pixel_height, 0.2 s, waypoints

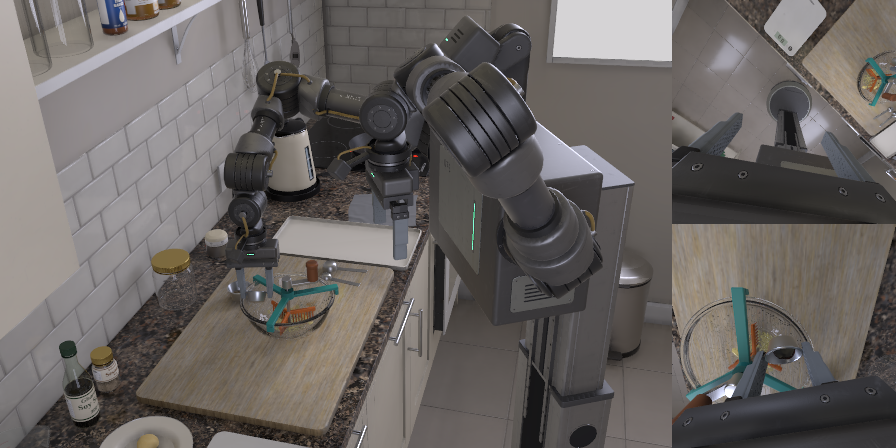R -222 931 1403, 0 100 -6, -100 0 4, 48. L 57 599 1055, 0 100 0, -21 0 98, 110. Base. Camera 1063, -2 48 88, 100 5 0

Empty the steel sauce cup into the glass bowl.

R256290130484500501491 L388232464 B500500501
